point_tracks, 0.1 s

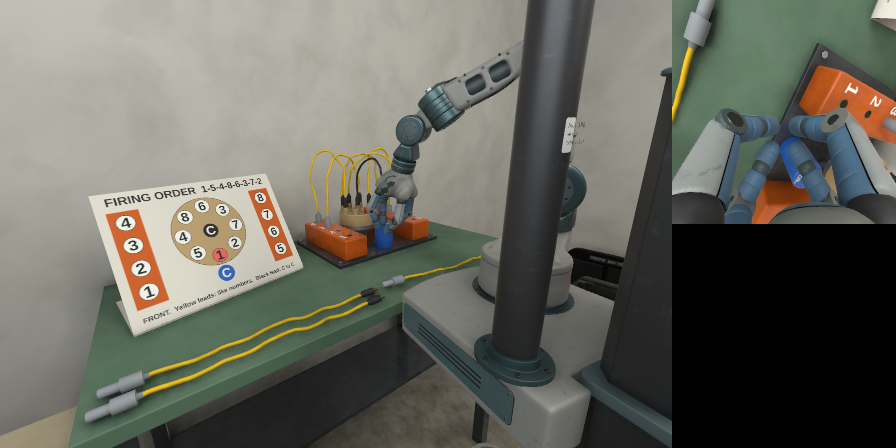R 138 1 838, -18 86 47, -20 -50 84, 22, tips 0 -20 158, 21 0 157, 0 20 157, -20 0 157. Base. Camera 355, -5 -96 -27
0: (396.4, 183.6, 0.781)
1: (387.0, 227.2, 0.821)
2: (382.0, 219.6, 0.856)
3: (0.000, -0.020, 0.158)
4: (0.021, 0.000, 0.157)
5: (0.000, 0.020, 0.157)
6: (-0.020, 0.000, 0.157)
base: (0.000, 0.000, 0.000)

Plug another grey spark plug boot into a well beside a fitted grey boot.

0: (410.6, 187.3, 0.781)
1: (394.2, 231.0, 0.799)
2: (390.5, 225.3, 0.838)
3: (0.000, -0.021, 0.158)
4: (0.020, 0.000, 0.157)
5: (0.000, 0.021, 0.157)
6: (-0.021, 0.000, 0.157)
